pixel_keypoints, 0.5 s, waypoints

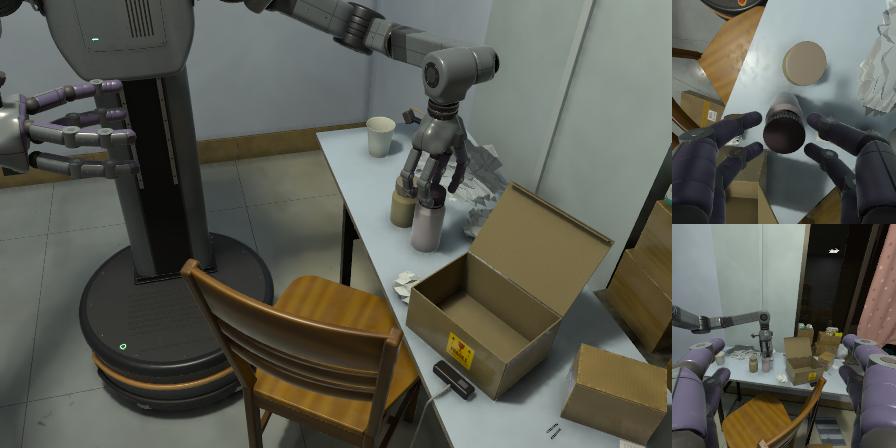R -301 -137 864, 93 -15 33, 36 54 -76, 151, tips 22 -85 176, 22 85 176, -22 85 176, -22 -85 176. L 206 -75 1326, -1 79 61, 73 -41 54, 56, tips 22 38 176, 22 -37 176, -22 -37 176, -22 37 176. Camera 957, 3 -76 -65

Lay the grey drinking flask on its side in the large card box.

R234355536325346519324358528t500517500i500477500m500477500r500523500 L600365458614418471574445476t500514500i500485500m500486501r500514501
